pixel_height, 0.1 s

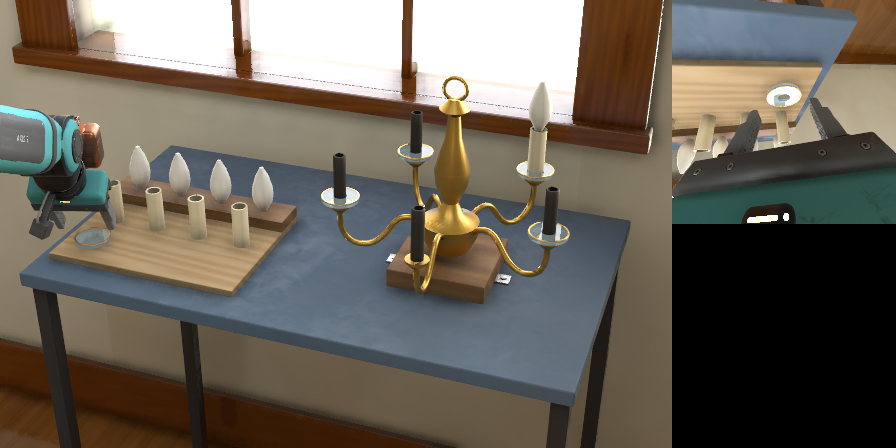R -399 845 1512, 3 84 55, -100 0 6, 68. Base. Camera 912, -1 49 87, 100 1 0

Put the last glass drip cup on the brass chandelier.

R089229040500500500500 B500500500
